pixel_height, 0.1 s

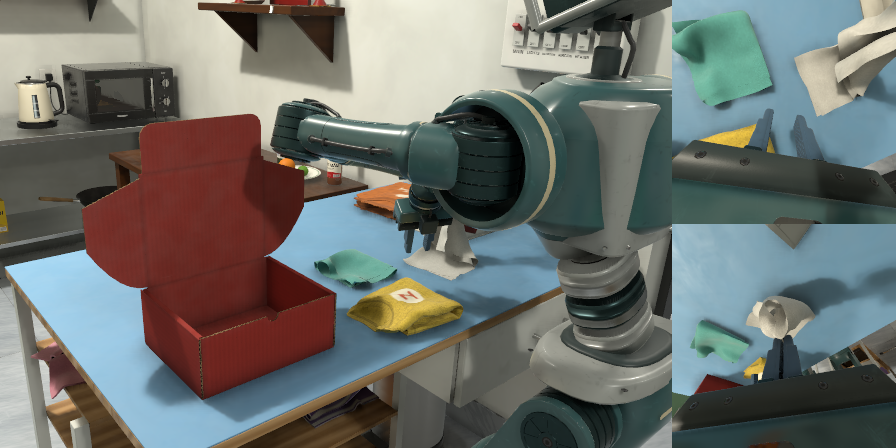R 287 422 1386, -8 96 -28, 100 9 2, 2. L 186 474 1217, -1 90 43, 98 -8 19, 30. Base. Camera 570, 1 33 94, 100 -3 0

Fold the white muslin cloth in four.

R456199145505485504498 L415242098495512504500 B500500500
